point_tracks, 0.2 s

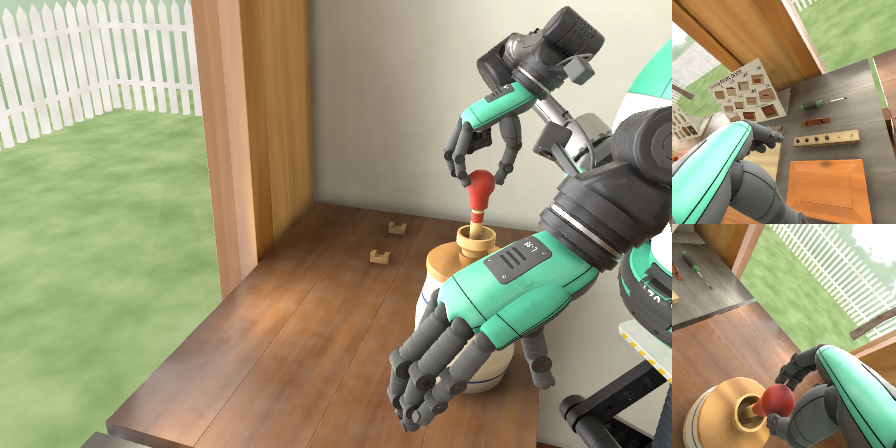R 214 -70 869, 1 91 43, -100 -1 5, 33, tips 14 23 124, 23 71 125, 6 72 125, -10 43 56, -22 42 51. L 109 127 469, 1 91 42, 98 -8 16, 96, tips 15 12 123, 21 -106 124, 4 -106 125, -12 -107 122, -28 -104 102. Base. Camera 652, -1 -91 -42
0: (489.6, 93.6, 0.818)
1: (499.8, 175.4, 0.868)
2: (462.9, 175.1, 0.870)
3: (0.014, 0.023, 0.124)
4: (0.023, 0.071, 0.125)
5: (0.006, 0.072, 0.125)
6: (-0.010, 0.043, 0.056)
7: (-0.022, 0.042, 0.051)
10: (489.1, 248.9, 0.418)
11: (541.5, 374.6, 0.478)
12: (402.5, 392.9, 0.460)
13: (0.015, 0.012, 0.123)
14: (0.021, -0.106, 0.124)
15: (0.004, -0.106, 0.125)
16: (-0.012, -0.107, 0.122)
17: (-0.028, -0.104, 0.102)
base: (0.000, 0.000, 0.000)

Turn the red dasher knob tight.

0: (488.5, 96.1, 0.819)
1: (493.3, 179.7, 0.862)
2: (467.8, 175.1, 0.880)
3: (0.019, 0.058, 0.111)
4: (0.021, 0.054, 0.120)
5: (0.005, 0.056, 0.119)
6: (-0.010, 0.044, 0.056)
7: (-0.021, 0.042, 0.051)
10: (487.8, 249.4, 0.418)
11: (540.4, 374.9, 0.478)
12: (401.4, 393.3, 0.460)
